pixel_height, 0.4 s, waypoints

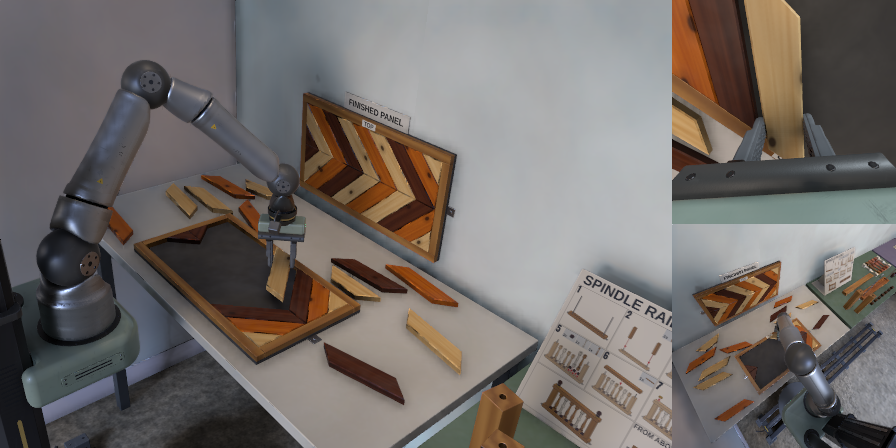R -82 845 1309, 0 100 0, -100 0 5, 43. Base. Camera 888, 3 49 87, 100 -6 0

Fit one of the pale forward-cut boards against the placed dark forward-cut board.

R280260041501501501490
